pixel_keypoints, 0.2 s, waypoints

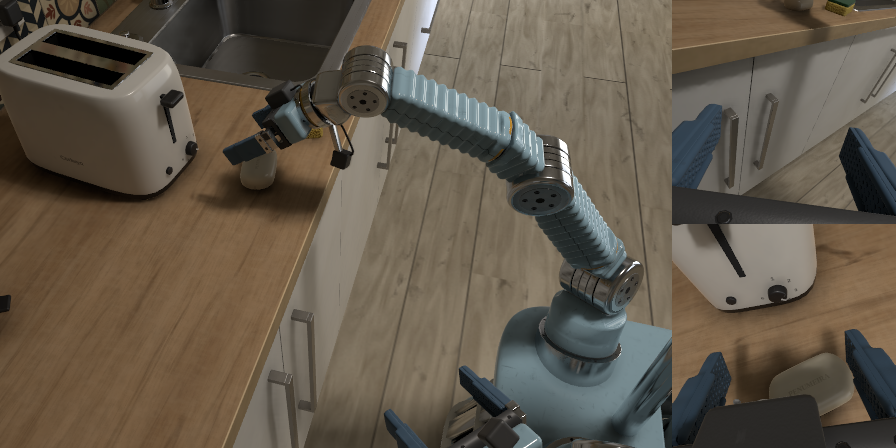R -134 -136 947, -78 24 58, 32 -64 70, 94. L 110 202 695, -48 -39 79, 86 -39 33, 94. Camera 1597, 1 -68 -73

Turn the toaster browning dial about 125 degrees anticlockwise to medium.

R491313473417393480450332484 L668867500634729500554801500
